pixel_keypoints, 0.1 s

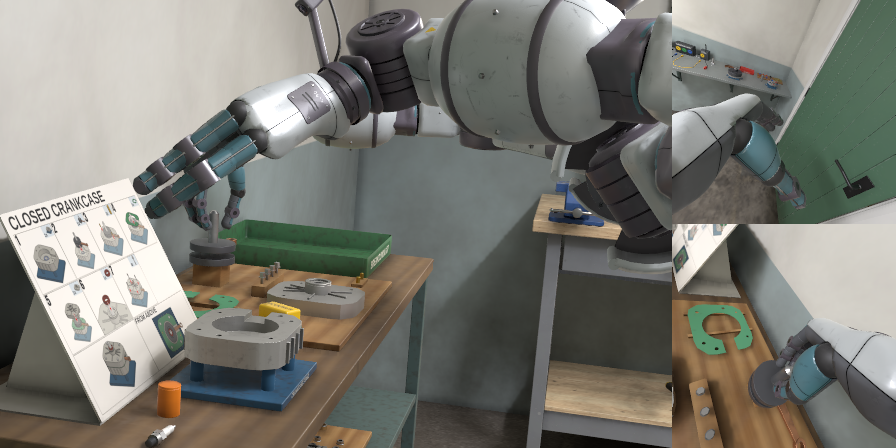R -242 -9 2150, -7 98 17, -89 2 -46, 25, tips 22 35 153, 34 80 155, 9 81 155. L -152 -46 1031, -82 53 23, 15 -19 97, 119, tips 21 14 152, 30 -130 154, 6 -130 154. Base. Camera 1380, 7 -98 -17

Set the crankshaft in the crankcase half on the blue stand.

R382404500388492499371492501t500504500i500494500m500495500 L443325500i500500500m500500500 B500500500
